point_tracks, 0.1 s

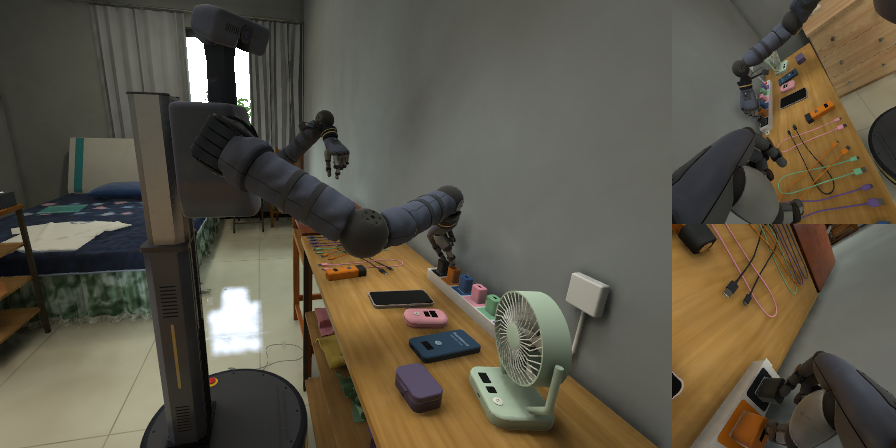R 323 102 975, 41 88 23, -21 -16 97, 20, tips 15 21 125, 15 68 124, 6 43 74, -10 40 66, -21 39 59. L -10 -184 1244, -2 96 28, -48 -26 84, 28, tips 15 -17 124, 15 -76 125, 7 -43 74, -10 -40 66, -21 -39 60. Base. Camera 442, 3 -96 -28
0: (431.6, 221.7, 0.947)
1: (449.3, 259.8, 0.956)
2: (442.2, 256.3, 0.994)
3: (0.015, 0.021, 0.125)
4: (0.015, 0.068, 0.124)
5: (0.006, 0.043, 0.074)
6: (-0.010, 0.040, 0.066)
7: (-0.021, 0.039, 0.059)
10: (333.0, 140.4, 1.210)
11: (329.3, 172.7, 1.264)
12: (335.4, 174.4, 1.224)
13: (0.015, -0.017, 0.124)
14: (0.015, -0.076, 0.125)
15: (0.007, -0.043, 0.074)
16: (-0.010, -0.040, 0.066)
17: (-0.021, -0.039, 0.060)
base: (0.000, 0.000, 0.000)

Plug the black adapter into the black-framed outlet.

0: (432.1, 221.8, 0.947)
1: (450.2, 260.9, 0.948)
2: (441.3, 257.1, 0.995)
4: (0.016, 0.086, 0.127)
5: (0.006, 0.044, 0.074)
10: (334.3, 140.7, 1.211)
11: (330.4, 173.0, 1.265)
12: (336.5, 174.7, 1.225)
16: (-0.010, -0.041, 0.066)
